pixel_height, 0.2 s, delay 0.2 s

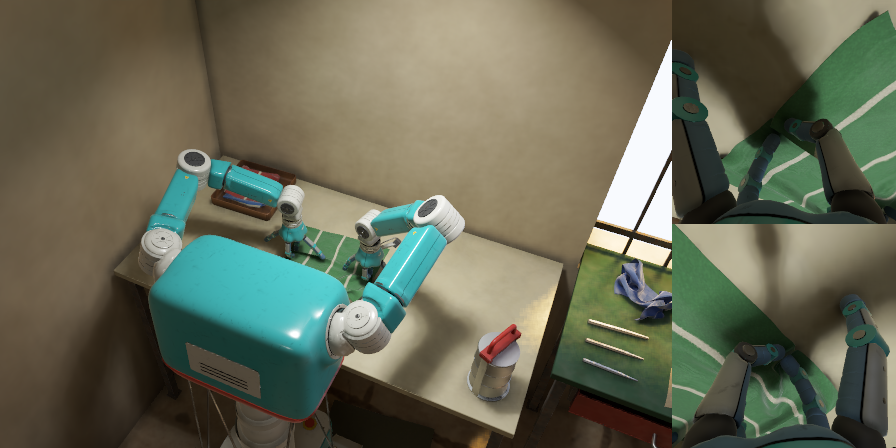R 99 1450 1227, 1 100 0, -38 1 -92, 0, tips 0 -8 121, 75 0 122, 0 4 118, -76 0 121. L -129 1447 1324, 0 100 0, 39 0 92, 12, tips 0 10 123, 96 0 108, 0 -15 123, -96 0 108. Base. Camera 1460, 0 71 71, 100 0 0

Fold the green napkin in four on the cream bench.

R368275007499500500500t500517488i500500500m500479485r501500500 L294250010500500500488t500484491i497500503m500522487r503500503 B500500500
